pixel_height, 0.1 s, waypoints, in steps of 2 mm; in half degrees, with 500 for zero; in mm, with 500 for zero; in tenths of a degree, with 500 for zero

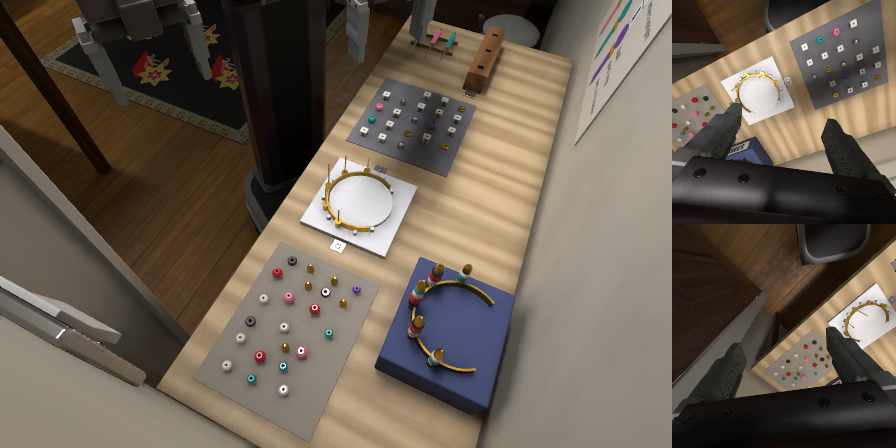R -206 327 420, 0 100 0, 87 0 50, 94. L 82 338 527, 0 100 0, 87 0 50, 94. Base. Camera 1398, 2 84 54, 100 -3 0

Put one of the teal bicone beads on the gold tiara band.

hold
